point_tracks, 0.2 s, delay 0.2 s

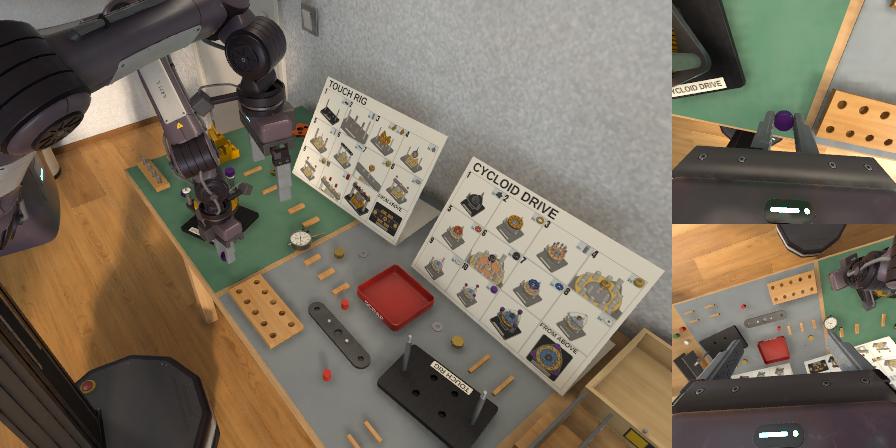R -108 -85 780, 0 73 68, -45 -61 65, 110. L -259 71 1115, 0 73 68, 72 48 -51, 24. Base. Camera 869, 0 -73 -68
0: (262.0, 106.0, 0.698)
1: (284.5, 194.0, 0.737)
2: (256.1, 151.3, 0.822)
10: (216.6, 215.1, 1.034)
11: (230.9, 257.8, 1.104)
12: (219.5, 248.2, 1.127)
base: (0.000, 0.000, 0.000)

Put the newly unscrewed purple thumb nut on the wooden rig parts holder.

0: (261.5, 105.3, 0.698)
1: (284.1, 193.4, 0.738)
2: (255.7, 150.8, 0.823)
10: (218.8, 226.8, 1.059)
11: (229.8, 265.2, 1.136)
12: (224.7, 260.8, 1.146)
